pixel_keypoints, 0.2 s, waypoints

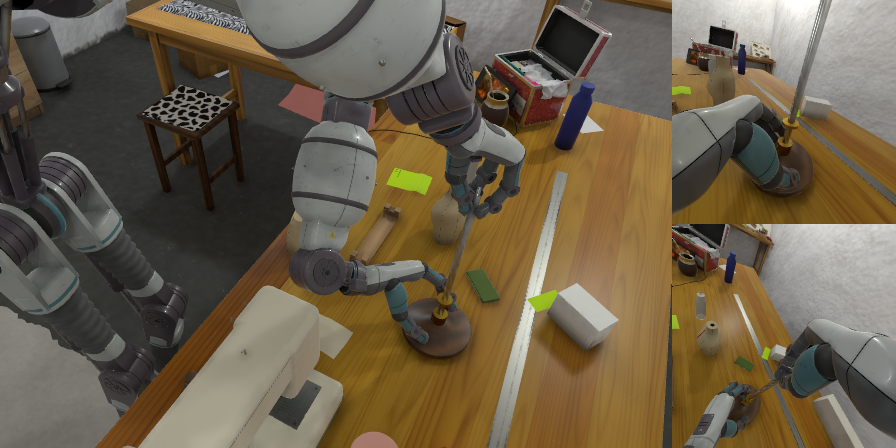R 200 -33 743, -3 71 70, 96 -16 21, 0, tips 17 51 152, 31 56 151, 6 70 155. L 185 179 943, 59 78 21, -67 62 -42, 64, tips 22 -16 153, 30 -100 155, 6 -101 154. Base. Camera 1602, 3 -71 -70

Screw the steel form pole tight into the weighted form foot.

R655364500629465501642464498t509524490i498491496m500489495 L560571506581667504608619507t493504500i500500500m498503500 B500500500
